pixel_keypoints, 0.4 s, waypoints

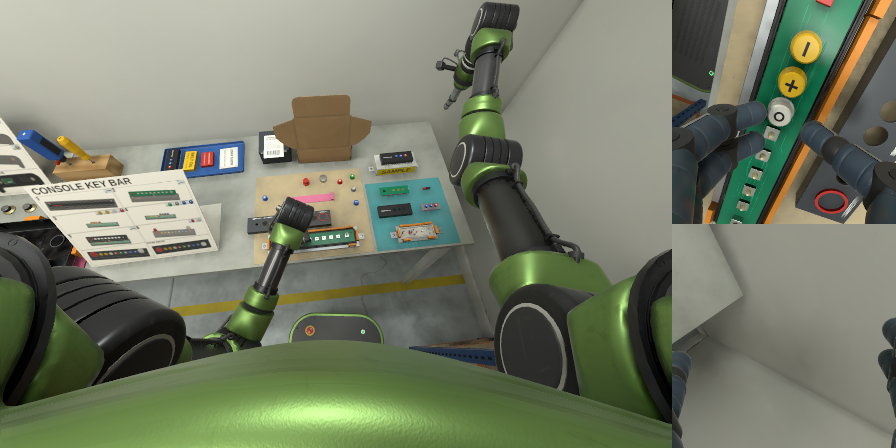R 375 -456 799, 14 -33 94, 14 -93 -34, 126, tips 0 -75 146, 12 74 147, -12 74 147. L -114 36 845, 5 51 86, -36 -79 49, 24, tips 0 21 145, 12 -20 147, -12 -20 146. Camera 835, 0 -43 -90

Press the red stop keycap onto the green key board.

R629271501t500500500i500500500m500500500 L483424540483450539488467535t500500500i500499500m500500501
